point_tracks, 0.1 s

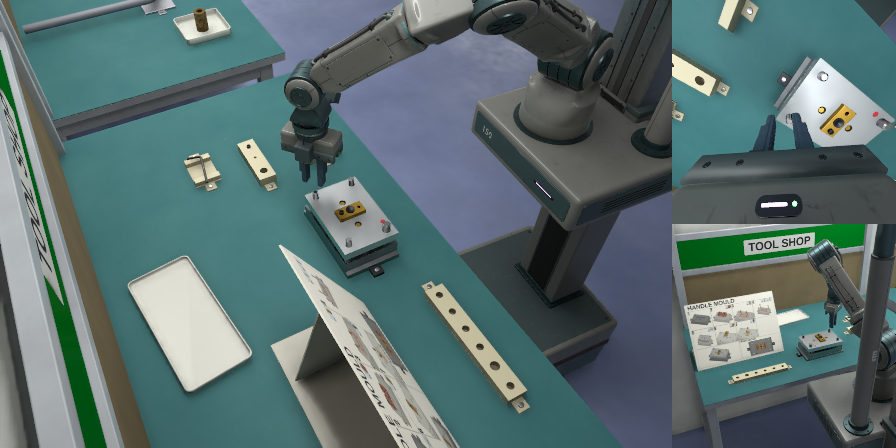R -45 -95 1196, 1 66 75, 92 29 -27, 24. Base. Camera 943, -1 -66 -75
0: (310.1, 130.2, 1.107)
1: (303.2, 173.5, 1.202)
2: (322.6, 179.1, 1.190)
base: (0.000, 0.000, 0.000)

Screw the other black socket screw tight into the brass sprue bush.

0: (294.3, 118.4, 1.132)
1: (287.7, 165.1, 1.221)
2: (308.6, 163.6, 1.223)
